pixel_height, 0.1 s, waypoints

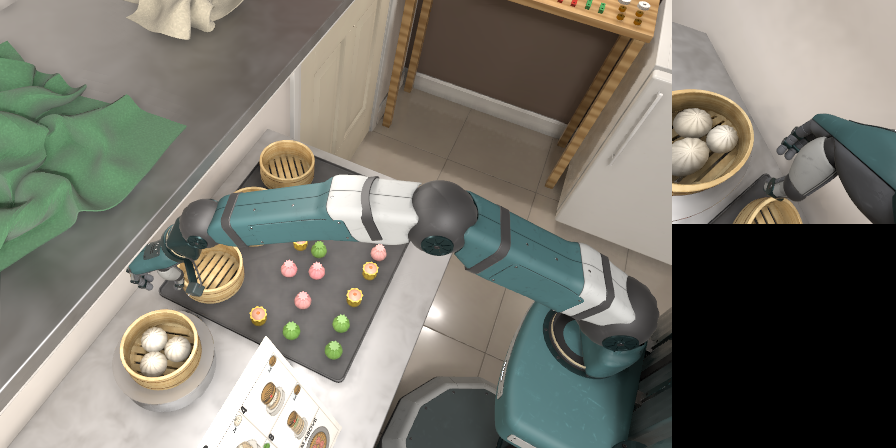R -267 869 476, 3 100 7, -100 2 8, 39, tips 15 20 125, 21 72 125, 4 75 126. Base. Camera 1016, 5 81 59, 100 -7 0

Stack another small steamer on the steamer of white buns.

R166275144491516501484t500509500i500495500m500489500 B501500500
